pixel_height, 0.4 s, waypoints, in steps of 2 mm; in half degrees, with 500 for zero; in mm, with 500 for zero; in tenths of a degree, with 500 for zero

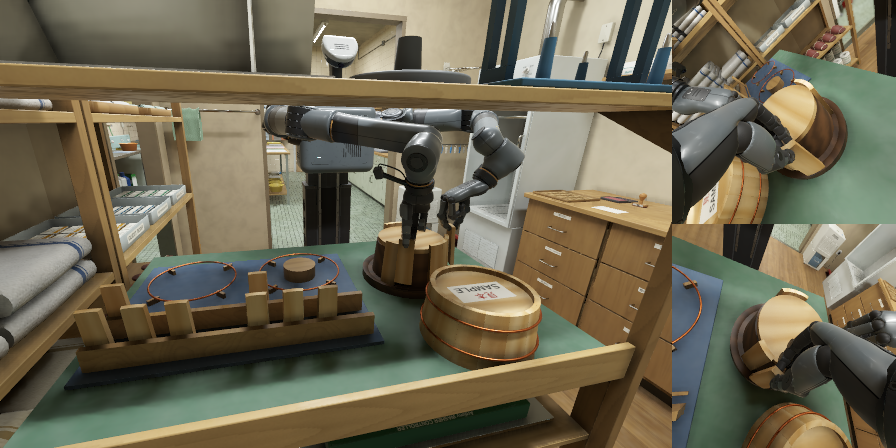R 182 276 706, -7 97 -24, 30 25 92, 5, tips 18 27 126, 24 49 120, 6 48 118, -13 40 67. L 330 271 817, -4 100 0, 100 4 8, 6, tips 17 -34 123, 24 -55 125, 6 -57 124, -14 -42 56. Base. Camera 1227, 0 32 95, 100 -1 0

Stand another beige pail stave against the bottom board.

R406241470499489502495t501514497i500495498m500496498r500500500 L444226473501494498494t502486495i499508497m500506497r500501501 B500500500
